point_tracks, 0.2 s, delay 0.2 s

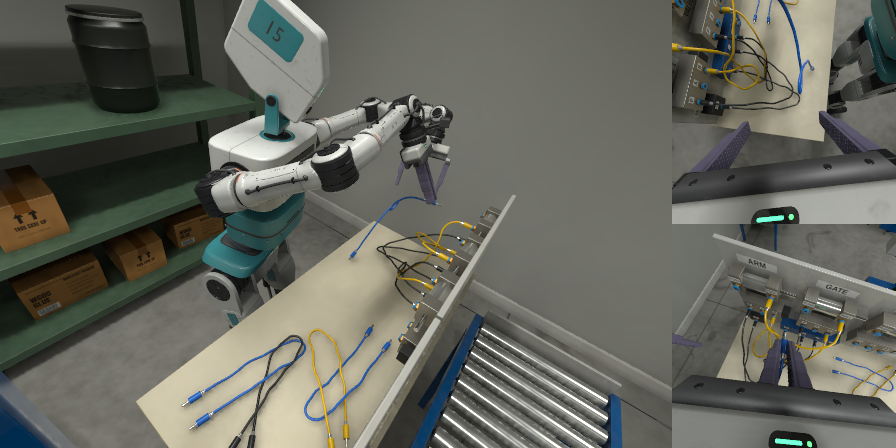R 275 -75 887, 36 87 34, -45 48 -75, 12. L 291 -132 1117, -28 93 22, -92 -33 23, 128. Base. Camera 764, 14 -80 -59
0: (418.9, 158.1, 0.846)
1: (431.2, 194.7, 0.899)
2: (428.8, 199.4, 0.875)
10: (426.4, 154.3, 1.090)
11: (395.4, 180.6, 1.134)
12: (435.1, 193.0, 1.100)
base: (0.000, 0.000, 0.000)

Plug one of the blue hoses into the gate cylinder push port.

0: (431.4, 187.0, 0.844)
1: (441.9, 225.3, 0.884)
2: (439.3, 228.2, 0.870)
10: (426.4, 154.2, 1.090)
11: (395.4, 180.6, 1.134)
12: (435.1, 192.9, 1.100)
